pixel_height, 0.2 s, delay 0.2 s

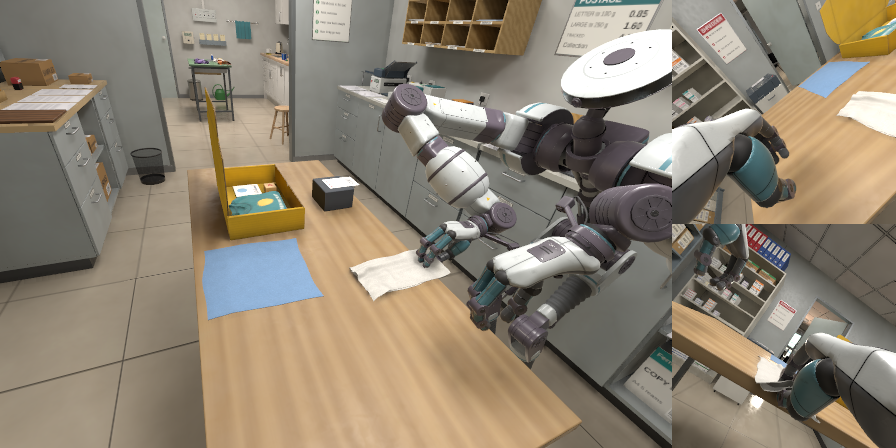R 292 516 684, -62 74 -27, -68 -67 -29, 0, tips 22 52 150, 30 70 153, 6 70 152. L 310 400 394, -9 100 -2, 98 9 19, 37, tips 21 -30 153, 30 -87 155, 6 -87 155. Base. Camera 525, 4 52 86, 100 -7 0

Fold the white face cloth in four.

R427260013498500505504t500494502i500502501m500502502 L494313125t500500500i500500500m500500500
